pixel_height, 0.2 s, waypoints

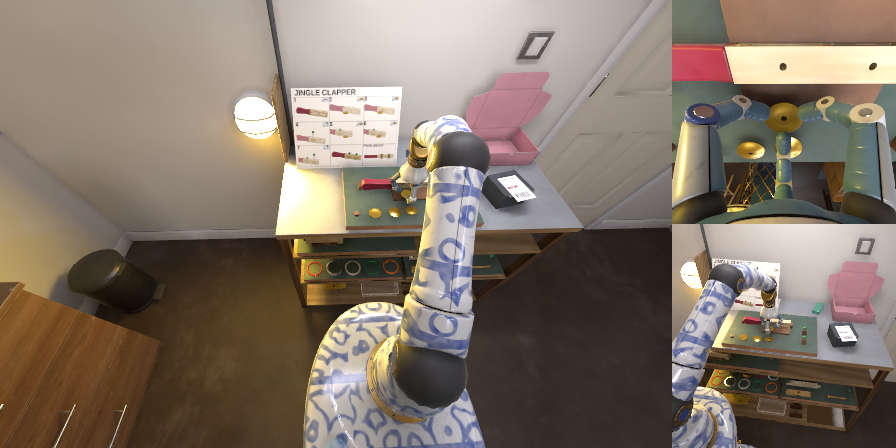R 257 677 627, 1 100 0, 88 0 -47, 34, tips 0 -25 133, 21 13 132, -22 12 132. Base. Camera 724, 0 81 59, 100 0 0

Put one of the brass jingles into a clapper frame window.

R405196033501500500485t500502499i496498498m503498497 B500500500
